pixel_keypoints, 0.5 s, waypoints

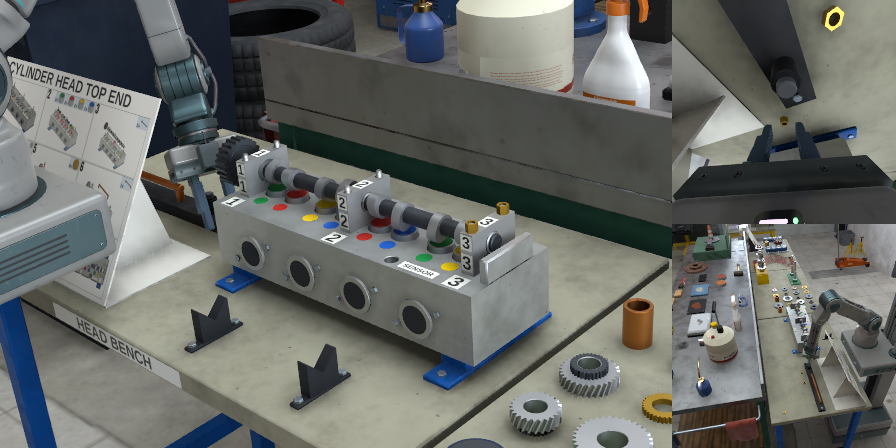R -175 -8 1623, 28 96 -1, 90 -26 35, 32. Base. Camera 712, -9 -90 -43

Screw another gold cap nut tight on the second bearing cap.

R367406499376524499407510500 B500500500
